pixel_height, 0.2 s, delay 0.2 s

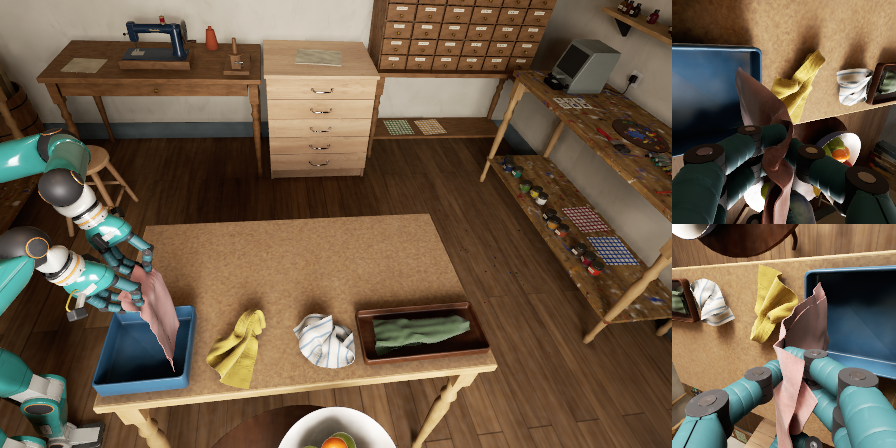R -370 710 481, 42 89 20, -89 45 -12, 0, tips 0 -7 147, 12 6 147, -12 4 148. L -380 711 572, 46 88 -9, 88 -45 13, 0, tips 0 5 143, 12 -6 145, -12 -6 145. Base. Camera 1000, 5 69 72, 100 -7 0

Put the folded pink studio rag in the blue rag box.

R135306271500500500500t500525486i500483491m500481490 L146272270500500500501t500485492i500513494m500513494 B500500500
